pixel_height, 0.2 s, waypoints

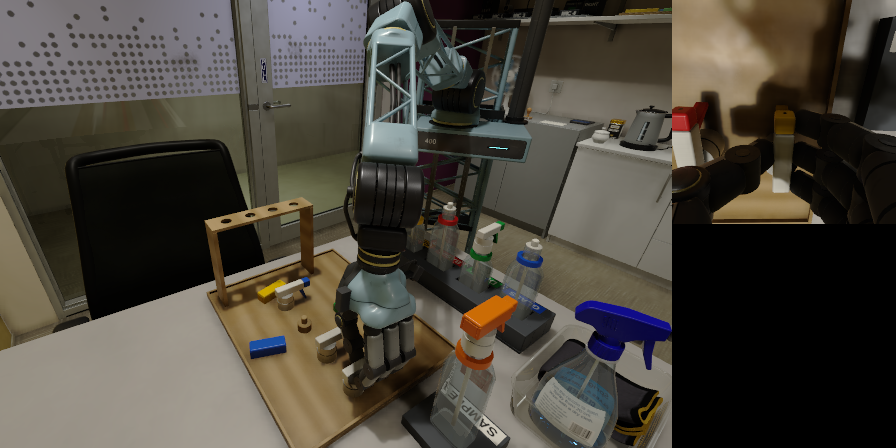R 55 449 383, -5 99 -10, 57 -5 -82, 10, tips 0 -19 175, 30 15 177, 0 15 178, -30 15 178. Base. Camera 508, 1 47 88, 100 -2 0

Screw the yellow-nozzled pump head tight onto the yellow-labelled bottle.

R364359060500500500490t500524488i500488495m500486495r500487494 B500500500
